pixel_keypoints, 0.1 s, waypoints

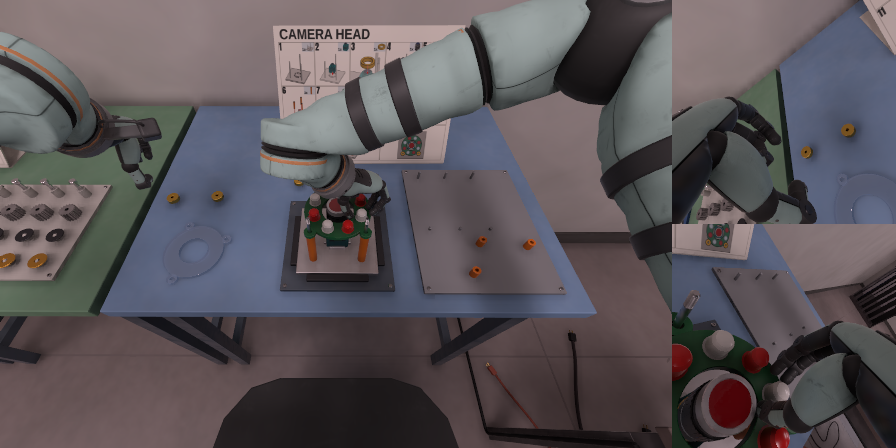R 43 -23 491, 2 58 82, 94 -28 18, 26, tips 13 20 104, 20 58 106, 5 59 106. L -284 -82 431, 0 58 82, 35 77 -54, 25, tips 13 -13 91, 13 -66 91, 5 -36 63. Base. Head 0 48. Camera 509, 0 -58 -82

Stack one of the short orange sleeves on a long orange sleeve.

R531383455t500500500i500500500m500500500 L261309500315436497316404503t500500500i500500500m500500500 B500500500 E498495
